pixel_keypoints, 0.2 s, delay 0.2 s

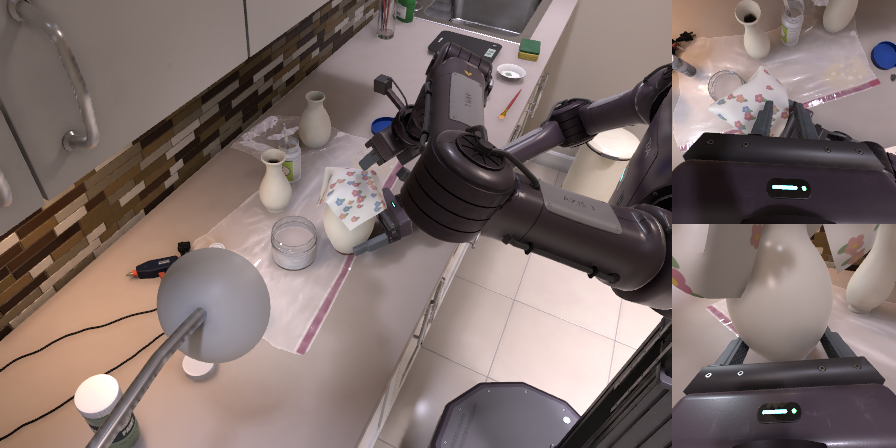R 28 17 1095, -91 40 -11, -38 -67 64, 93. L 70 -123 993, -42 29 86, 72 -47 51, 30. Camera 827, 4 -70 -71

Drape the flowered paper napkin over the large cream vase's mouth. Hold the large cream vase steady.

R563477500525543495501481505 L578352448551387454533404453
